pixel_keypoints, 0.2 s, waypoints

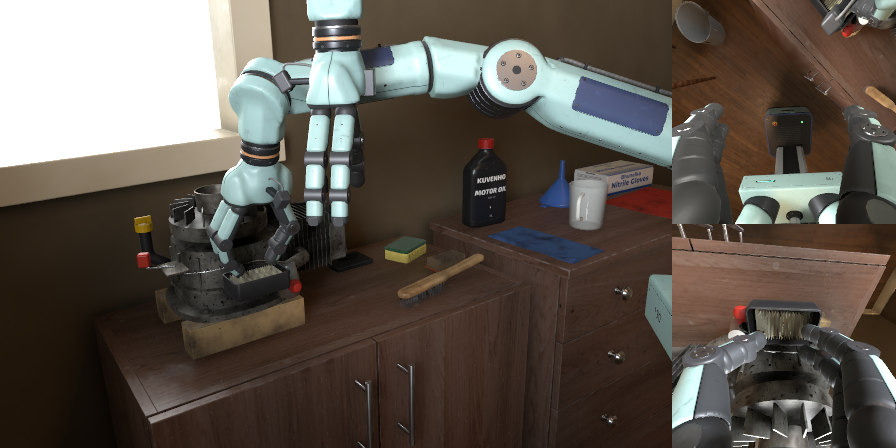R -139 56 985, -12 88 46, -85 15 -51, 44, tips 0 -35 177, 15 32 179, -15 31 178. L 10 -45 776, 5 95 30, 22 -31 93, 152, tips 0 92 177, 15 -91 178, -15 -91 178. Camera 513, -5 -95 -30

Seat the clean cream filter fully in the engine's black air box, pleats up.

R420449504434540505396551503t500500500i500502500m500500500 L502310500
